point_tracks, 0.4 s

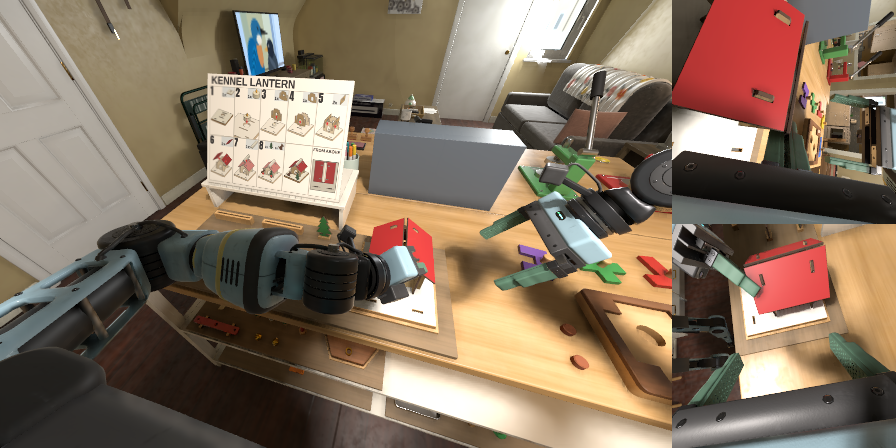R 287 56 401, -55 51 66, 26 -64 72, 110. L 155 87 426, 78 7 62, 56 -50 -66, 3. Base. Head 15 42. Camera 1266, 0 -74 -67
0: (580.5, 219.4, 0.322)
1: (505.3, 284.8, 0.354)
2: (486.9, 230.2, 0.448)
10: (374.1, 273.2, 0.352)
11: (421.6, 266.4, 0.419)
12: (411.8, 270.9, 0.434)
base: (0.000, 0.000, 0.000)
head: (0.262, 0.733)

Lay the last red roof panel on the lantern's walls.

0: (580.3, 219.4, 0.322)
1: (505.1, 284.7, 0.355)
2: (486.9, 230.2, 0.448)
10: (372.5, 274.5, 0.354)
11: (419.5, 267.7, 0.422)
12: (411.0, 271.6, 0.435)
